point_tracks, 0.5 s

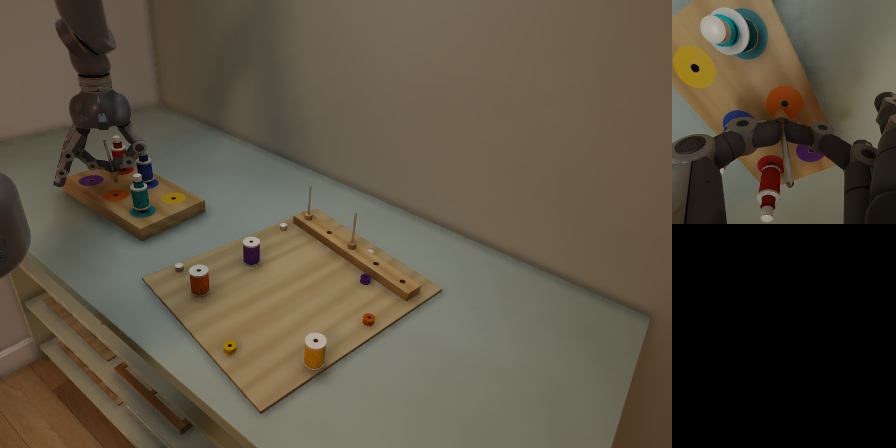R -493 -123 1054, -8 85 53, -92 14 -36, 0, tips 0 -14 157, 30 100 174, 0 9 160, -30 95 177. Base. Camera 606, 8 -84 -53
0: (100.7, 114.3, 0.990)
1: (115.5, 166.6, 1.057)
2: (105.4, 167.5, 1.050)
3: (0.000, -0.014, 0.157)
4: (0.030, 0.100, 0.174)
5: (0.000, 0.009, 0.160)
6: (-0.030, 0.095, 0.177)
base: (0.000, 0.000, 0.000)

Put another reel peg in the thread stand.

0: (101.5, 125.9, 1.004)
1: (116.1, 176.6, 1.072)
2: (106.0, 177.5, 1.065)
3: (0.000, -0.011, 0.155)
4: (0.030, 0.101, 0.174)
5: (0.000, 0.002, 0.156)
